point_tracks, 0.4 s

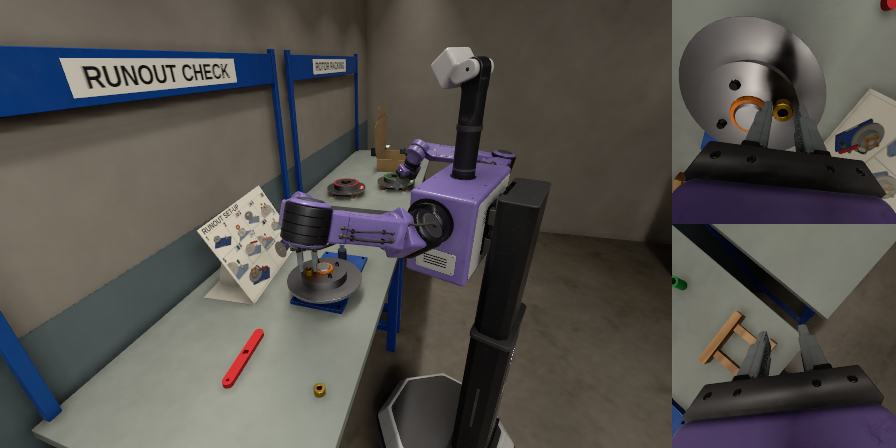R 302 -181 1532, -21 61 77, 86 -26 44, 40. L -89 137 1055, 4 90 43, -100 3 3, 33. Base. Camera 1551, -4 -90 -43
0: (409.4, 165.2, 1.440)
1: (394.5, 185.6, 1.518)
2: (404.5, 182.9, 1.545)
10: (304.2, 232.4, 1.003)
11: (299.1, 265.7, 1.056)
12: (315.6, 265.3, 1.054)
base: (0.000, 0.000, 0.000)

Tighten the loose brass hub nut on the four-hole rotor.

0: (409.4, 165.2, 1.440)
1: (394.6, 185.6, 1.518)
2: (404.5, 182.9, 1.545)
10: (304.3, 232.5, 1.003)
11: (301.7, 265.4, 1.057)
12: (313.1, 265.7, 1.052)
